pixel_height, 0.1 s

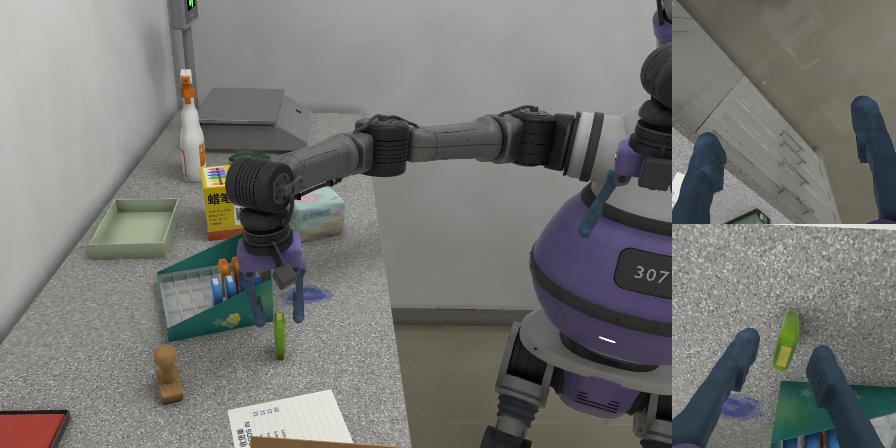R -72 526 706, 9 100 2, -99 9 -9, 40. L 399 367 673, 0 100 0, 92 0 -40, 100. Camera 607, 1 47 88, 100 -2 0

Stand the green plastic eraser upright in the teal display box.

R277313078500500501486 L632235240
